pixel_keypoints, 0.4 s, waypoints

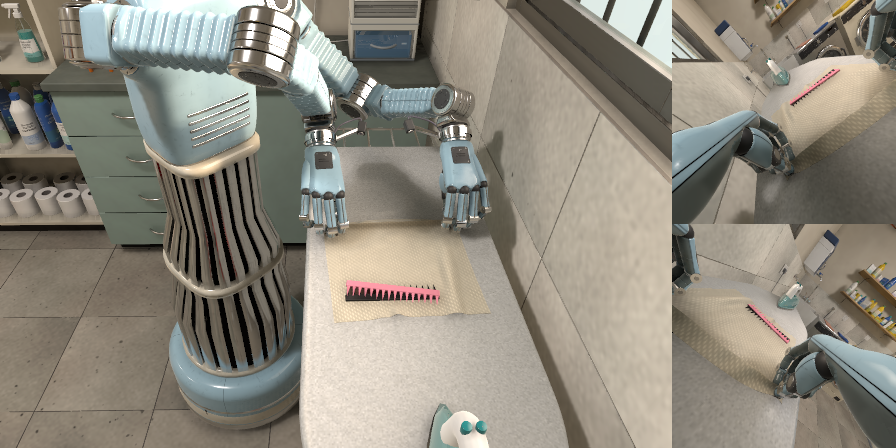R -5 4 958, 0 77 63, 9 63 -77, 0, tips 16 77 126, 24 91 127, 7 93 127, -11 90 123, -28 93 106. L 233 -8 973, 0 77 64, -5 -64 77, 0, tips 16 -76 127, 24 -91 127, 6 -90 128, -11 -90 122, -27 -93 106. Camera 1520, 1 -76 -65

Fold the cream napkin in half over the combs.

R497413477496485479497494478t501509497i499497499m500498499r500500500l500500500 L624405478613477480615486479t501492497i499506498m500504498r500500500l500500500
